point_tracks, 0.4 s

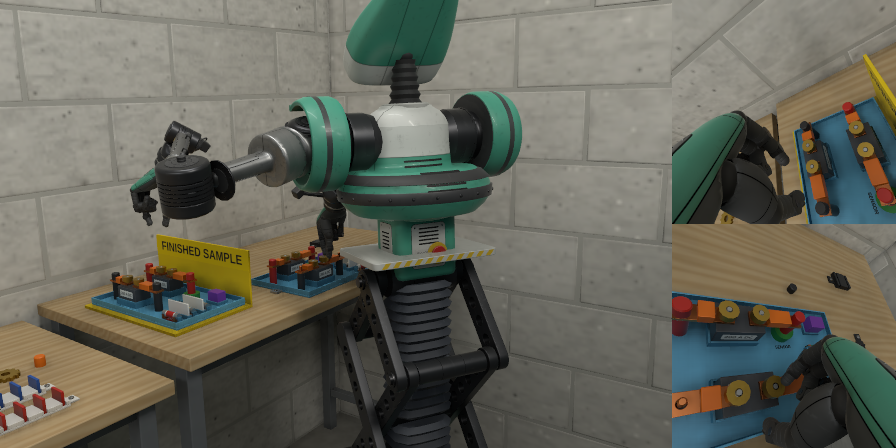R -25 75 1685, 5 99 10, -24 -9 97, 23, tips 15 21 124, 14 75 126, 6 43 74, -10 40 66, -21 39 60. L -420 -8 1477, 3 98 20, 92 5 -39, 17, tips 15 -24 124, 15 -69 125, 7 -44 74, -10 -40 66, -22 -39 59. Base. Camera 502, -3 -98 -20
0: (323.7, 206.3, 1.673)
1: (327.6, 252.1, 1.664)
2: (324.0, 250.0, 1.706)
3: (0.015, 0.021, 0.124)
4: (0.014, 0.075, 0.126)
5: (0.006, 0.043, 0.074)
6: (-0.010, 0.040, 0.066)
7: (-0.021, 0.039, 0.060)
10: (151.3, 168.6, 1.453)
11: (162.5, 219.9, 1.470)
12: (149.7, 219.1, 1.484)
13: (0.015, -0.024, 0.124)
14: (0.015, -0.069, 0.125)
15: (0.007, -0.044, 0.074)
16: (-0.010, -0.040, 0.066)
17: (-0.022, -0.039, 0.059)
base: (0.000, 0.000, 0.000)

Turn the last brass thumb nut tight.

0: (321.3, 205.5, 1.672)
1: (334.1, 249.2, 1.683)
2: (319.8, 249.7, 1.700)
4: (0.015, 0.073, 0.125)
10: (152.1, 168.1, 1.453)
11: (163.1, 219.4, 1.470)
12: (150.3, 218.7, 1.485)
14: (0.015, -0.069, 0.126)
15: (0.006, -0.044, 0.074)
17: (-0.021, -0.039, 0.059)
base: (0.000, 0.000, 0.001)
